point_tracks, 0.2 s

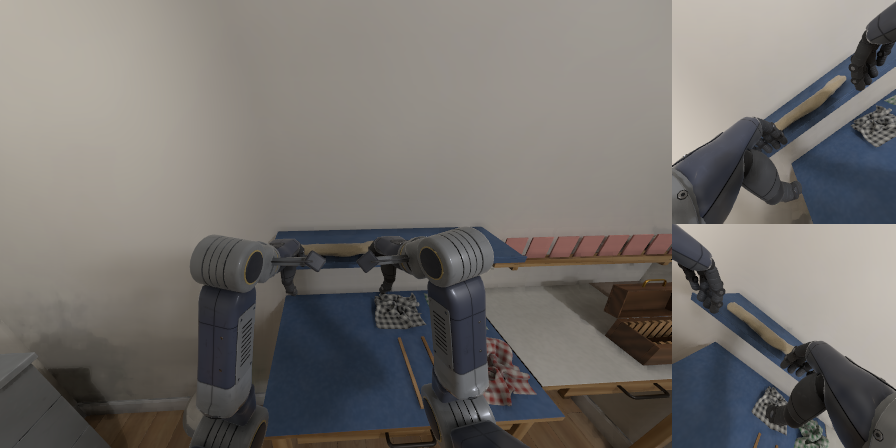R 96 114 510, -11 72 68, -16 -69 71, 60, tips 15 9 124, 21 84 125, 4 84 126, -13 85 122, -28 87 109. L -89 118 510, 12 72 69, -6 70 -71, 60, tips 15 -10 124, 21 -84 126, 4 -84 125, -13 -85 122, -28 -87 109. Base. Head -3 26. Camera 1477, 0 -90 -44
0: (392.1, 237.0, 0.428)
1: (382.7, 288.5, 0.482)
2: (372.3, 258.9, 0.538)
3: (0.015, 0.009, 0.124)
4: (0.021, 0.084, 0.125)
5: (0.004, 0.084, 0.126)
6: (-0.013, 0.085, 0.122)
7: (-0.028, 0.087, 0.109)
10: (280.7, 239.8, 0.428)
11: (292.3, 290.7, 0.482)
12: (298.9, 260.5, 0.539)
13: (0.015, -0.010, 0.124)
14: (0.021, -0.084, 0.126)
15: (0.004, -0.084, 0.125)
16: (-0.013, -0.085, 0.122)
17: (-0.028, -0.087, 0.109)
base: (0.000, 0.000, 0.000)
head: (-0.052, 0.449)

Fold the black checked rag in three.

0: (397.2, 257.8, 0.418)
1: (388.6, 307.9, 0.472)
2: (376.7, 275.5, 0.528)
3: (0.015, 0.010, 0.124)
4: (0.021, 0.083, 0.125)
6: (-0.013, 0.086, 0.122)
10: (278.5, 258.6, 0.418)
11: (288.0, 308.4, 0.472)
12: (296.2, 275.7, 0.529)
13: (0.015, -0.009, 0.124)
15: (0.004, -0.083, 0.125)
head: (-0.052, 0.451)
